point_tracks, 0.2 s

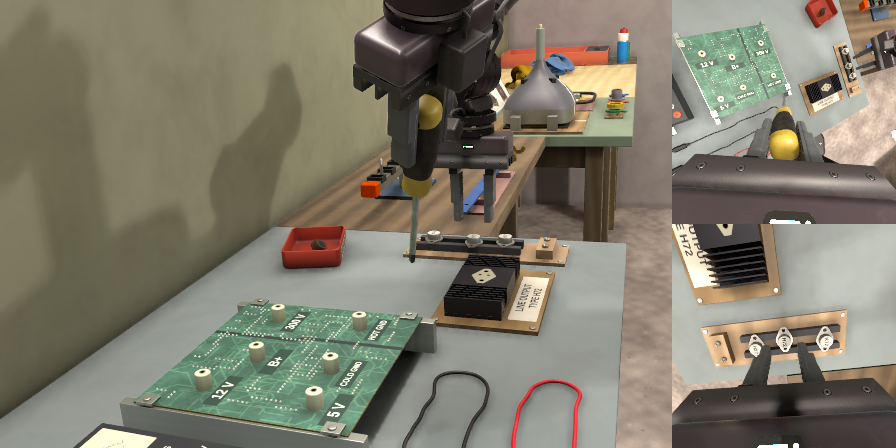R 207 -17 1106, 8 95 30, -91 -5 40, 34. L 70 -72 621, 4 67 74, 69 -55 47, 30. Base. Camera 397, -8 -95 -30
0: (471.0, 132.9, 1.070)
1: (490.8, 212.6, 1.095)
2: (455.0, 210.9, 1.117)
10: (426.1, 11.5, 0.532)
11: (437.0, 123.1, 0.632)
12: (398.9, 152.6, 0.609)
base: (0.000, 0.000, 0.000)

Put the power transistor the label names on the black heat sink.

0: (470.7, 135.7, 1.071)
1: (490.7, 215.1, 1.096)
2: (454.9, 213.4, 1.118)
10: (425.9, 11.6, 0.532)
11: (425.8, 131.7, 0.625)
12: (410.4, 143.6, 0.616)
